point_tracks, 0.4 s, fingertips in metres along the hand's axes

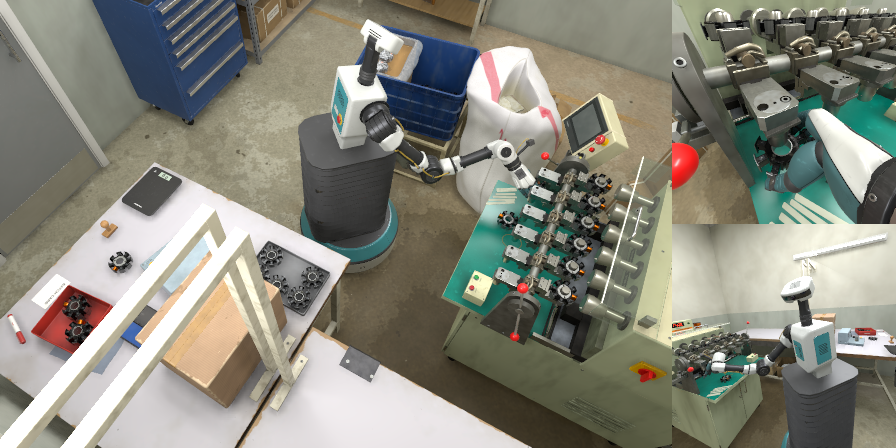R 847 -162 2013, 62 33 71, 23 79 -57, 80, tips 14 1 125, 21 96 125, 4 96 125, -13 89 122, -28 91 109. Base. Camera 2469, 0 -53 -85
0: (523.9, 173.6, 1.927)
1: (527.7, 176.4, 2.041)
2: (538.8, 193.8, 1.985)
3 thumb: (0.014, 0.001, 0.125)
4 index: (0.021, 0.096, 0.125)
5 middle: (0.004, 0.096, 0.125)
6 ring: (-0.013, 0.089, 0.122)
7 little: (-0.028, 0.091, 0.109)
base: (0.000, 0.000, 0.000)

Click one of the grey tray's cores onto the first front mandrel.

0: (526.4, 172.0, 1.917)
1: (531.1, 176.1, 2.027)
2: (540.6, 190.9, 1.978)
3 thumb: (0.020, 0.059, 0.111)
4 index: (0.020, 0.060, 0.123)
5 middle: (0.005, 0.075, 0.123)
6 ring: (-0.013, 0.087, 0.122)
7 little: (-0.028, 0.092, 0.109)
